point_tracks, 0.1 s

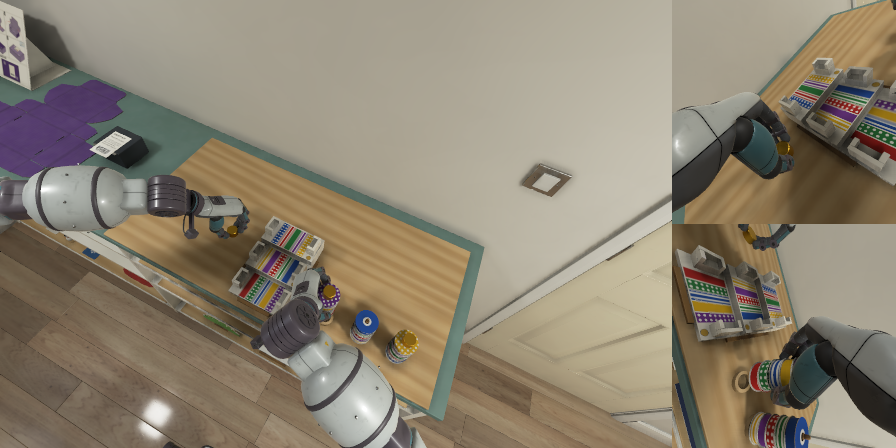R -33 198 837, 39 44 81, -14 -84 52, 52, tips 21 21 153, 31 93 155, 6 93 155. L -312 19 968, -10 56 82, -77 48 -42, 24, tips 21 -35 153, 30 -79 155, 6 -80 155. Base. Camera 944, 10 -56 -82
0: (300.4, 286.3, 0.740)
1: (324.2, 312.6, 0.819)
2: (320.9, 286.1, 0.856)
3: (0.021, 0.021, 0.153)
4: (0.031, 0.093, 0.155)
5: (0.006, 0.093, 0.155)
10: (224.3, 205.2, 0.869)
11: (224.8, 232.9, 0.958)
12: (238.0, 225.7, 0.977)
13: (0.021, -0.035, 0.153)
14: (0.030, -0.079, 0.155)
15: (0.006, -0.080, 0.155)
base: (0.000, 0.000, 0.000)

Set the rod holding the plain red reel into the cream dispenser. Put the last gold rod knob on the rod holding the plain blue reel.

0: (299.9, 281.4, 0.726)
1: (317.1, 305.6, 0.816)
2: (315.5, 284.1, 0.843)
3: (0.021, 0.032, 0.152)
4: (0.030, 0.086, 0.154)
5: (0.006, 0.088, 0.154)
10: (224.3, 205.3, 0.869)
11: (227.1, 231.7, 0.962)
12: (235.7, 227.0, 0.974)
13: (0.022, -0.043, 0.151)
14: (0.030, -0.074, 0.153)
15: (0.006, -0.077, 0.154)
